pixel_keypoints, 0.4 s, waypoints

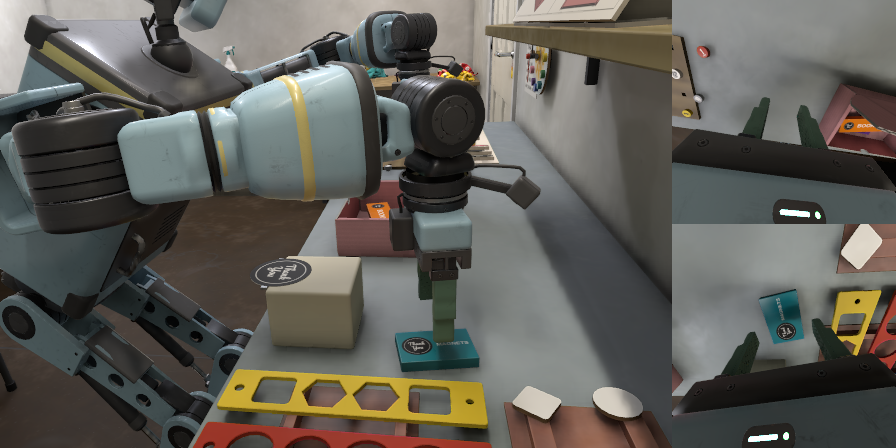R 107 91 548, 7 93 36, 2 36 -93, 75. L 167 -188 1079, 6 93 36, -19 36 -91, 40. Base. Camera 349, -7 -93 -36

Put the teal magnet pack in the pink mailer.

R599488514591611506608676517 L576281500576372500578363500 B500500500
